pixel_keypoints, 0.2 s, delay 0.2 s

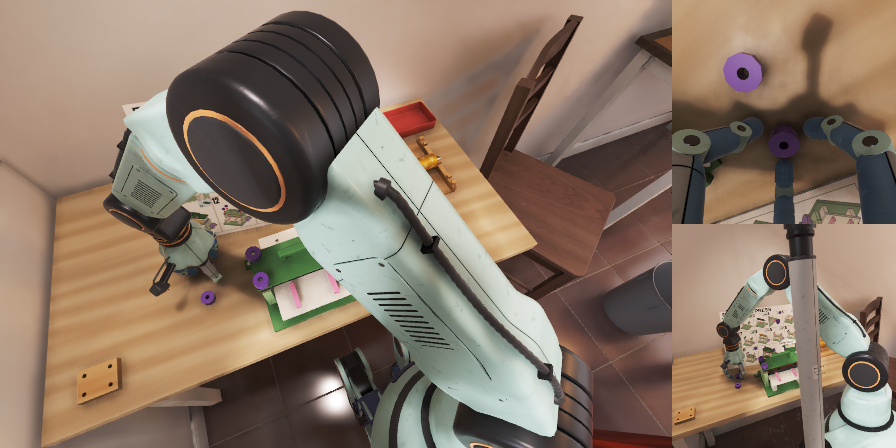R -277 91 665, 0 50 86, -73 -59 34, 42, tips 0 -30 146, 25 14 147, -25 15 147. Base. Head -22 60. Camera 641, 0 -50 -87

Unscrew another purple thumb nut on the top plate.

R336502389360572395367524419t500500500i500500500m500500500 B500500500 E500499
